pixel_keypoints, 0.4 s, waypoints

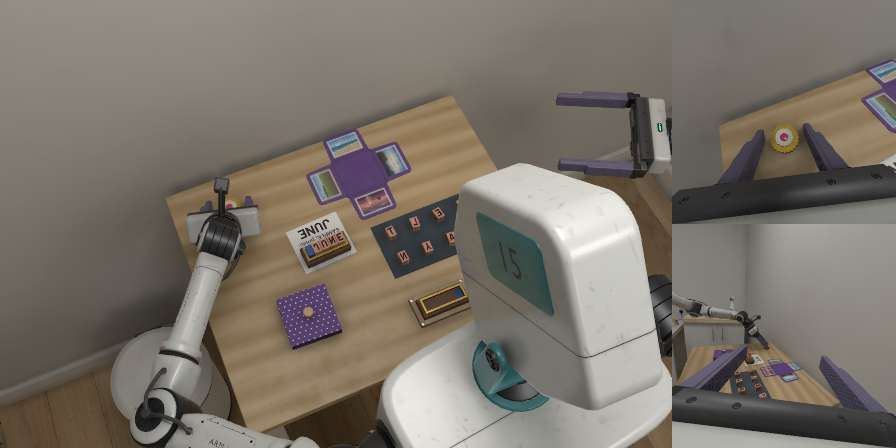R 400 -163 1245, -99 -7 13, 12 -88 46, 128. L -215 -38 1431, -8 -27 96, 99 -12 5, 68. Base. Camera 1283, -1 -44 -90

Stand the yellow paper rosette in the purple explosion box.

R797366499 L387491488 B500500500
